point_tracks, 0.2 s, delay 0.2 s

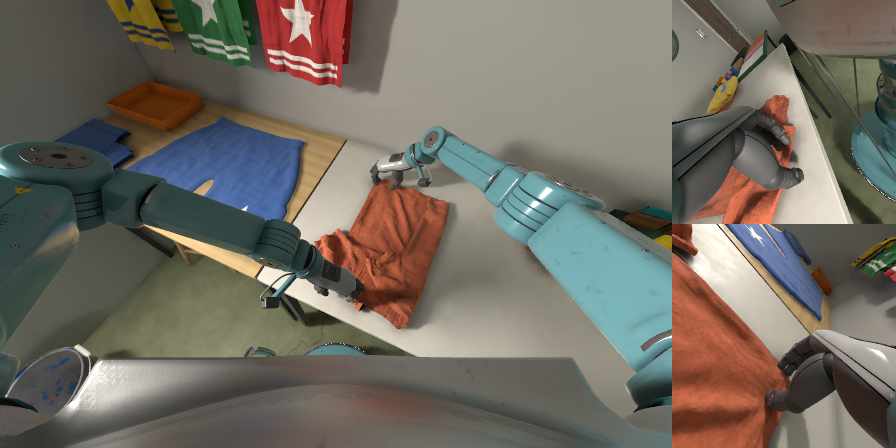R 161 -131 737, 5 46 89, -90 -37 24, 36, tips 15 21 124, 21 72 126, 4 72 125. L 3 164 526, 0 54 84, -99 -11 7, 40, tips 15 -19 124, 21 -75 125, 4 -75 125. Base. Head 0 57. Camera 1346, 0 -54 -84
0: (390.5, 156.7, 0.630)
1: (392.3, 185.9, 0.730)
2: (376.1, 180.2, 0.744)
3: (0.015, 0.021, 0.124)
4: (0.021, 0.072, 0.126)
5: (0.004, 0.072, 0.125)
10: (336.6, 275.4, 0.425)
11: (323.5, 291.4, 0.528)
12: (349.1, 294.7, 0.524)
13: (0.015, -0.019, 0.124)
14: (0.021, -0.075, 0.125)
15: (0.004, -0.075, 0.125)
base: (0.000, 0.000, 0.000)
head: (0.000, 1.000)

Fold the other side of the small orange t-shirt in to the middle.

0: (390.4, 157.1, 0.631)
1: (392.4, 186.2, 0.731)
2: (376.0, 180.4, 0.745)
4: (0.022, 0.073, 0.125)
10: (328.7, 259.0, 0.411)
11: (316.2, 280.5, 0.512)
12: (342.8, 280.5, 0.512)
14: (0.021, -0.074, 0.125)
15: (0.004, -0.074, 0.125)
head: (-0.003, 1.000)
